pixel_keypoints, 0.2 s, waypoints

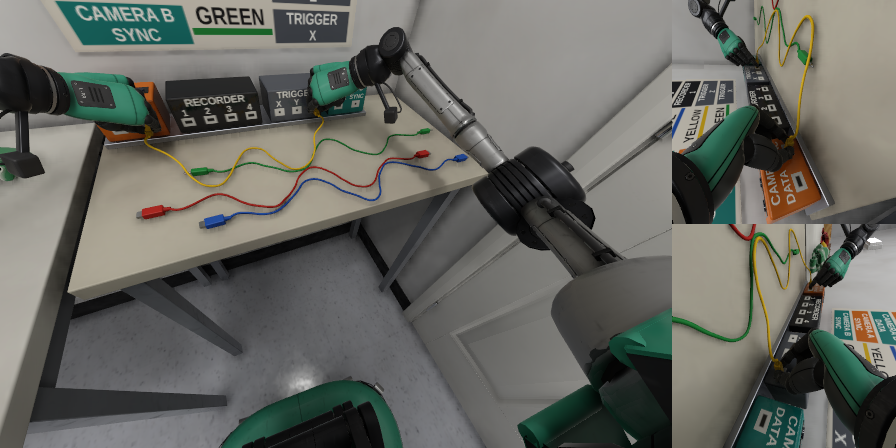R -49 -291 568, -37 -9 92, -90 29 -33, 0, tips 17 39 124, 16 59 126, 7 45 63, -10 43 56, -22 42 51. L -380 -192 450, -33 -10 94, -93 23 -30, 0, tips 17 -39 123, 17 -59 126, 7 -45 63, -10 -43 56, -22 -41 51. Base. Camera 1137, 10 -61 -79

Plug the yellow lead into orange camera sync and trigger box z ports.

R496294518484326515476328515t503527487i506469485m500500502r500499501l501500501 L274319523304356516315355516t502474488i506532484m500500502r500501500l500500500 B501500500
